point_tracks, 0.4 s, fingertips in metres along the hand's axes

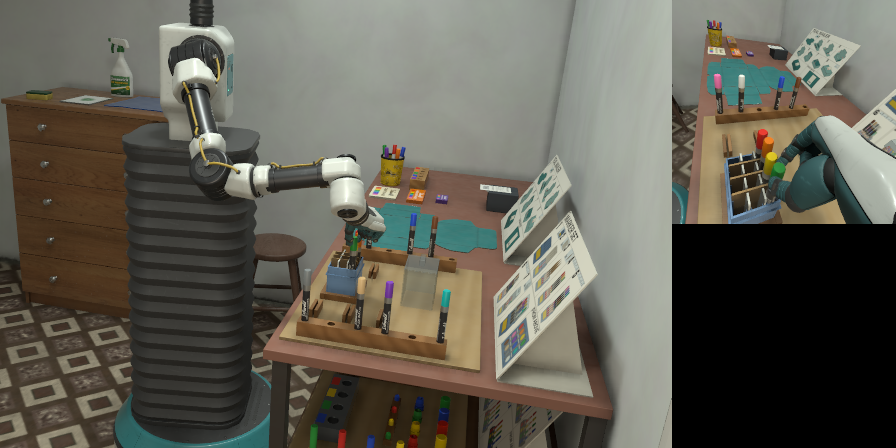R 48 39 1632, -24 69 69, 76 -30 57, 5, tips 16 32 124, 16 58 125, 7 45 63, -10 43 56, -22 42 51. Base. Camera 731, 7 -94 -32
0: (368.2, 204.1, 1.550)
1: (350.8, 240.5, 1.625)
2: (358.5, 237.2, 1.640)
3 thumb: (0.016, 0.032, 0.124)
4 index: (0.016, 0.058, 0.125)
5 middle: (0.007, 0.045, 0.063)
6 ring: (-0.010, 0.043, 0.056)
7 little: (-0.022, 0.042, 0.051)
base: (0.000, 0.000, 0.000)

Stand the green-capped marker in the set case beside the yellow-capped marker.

0: (368.2, 206.4, 1.552)
1: (351.6, 242.3, 1.629)
2: (357.7, 239.7, 1.640)
3 thumb: (0.016, 0.043, 0.121)
4 index: (0.018, 0.047, 0.122)
6 ring: (-0.011, 0.042, 0.056)
